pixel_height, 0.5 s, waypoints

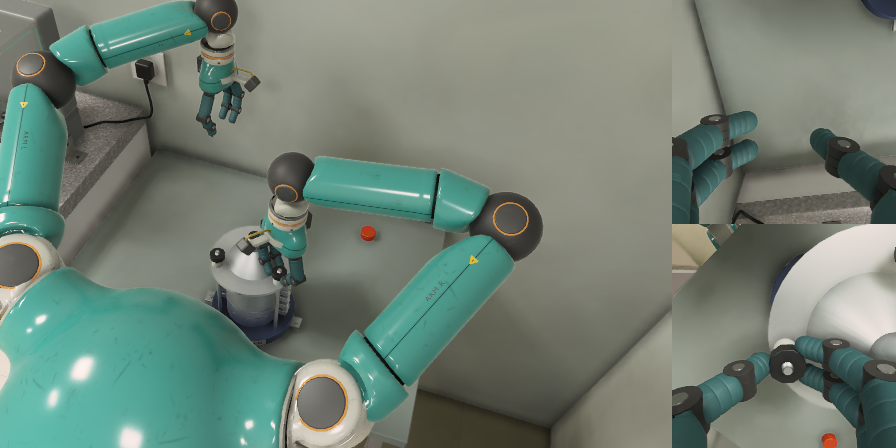R 0 799 596, -3 100 3, -61 -4 79, 16, tips 0 -17 144, 12 16 146, -12 17 147. L -143 735 909, 0 100 0, -44 0 -90, 37, tips 0 28 146, 12 -27 146, -12 -26 146. Base. Camera 999, 9 74 67, 99 -12 0

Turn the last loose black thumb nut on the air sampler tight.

R278271201498594503485t500521491i500485494m500480492 L219121264500500500501t500500500i500500500m500500500
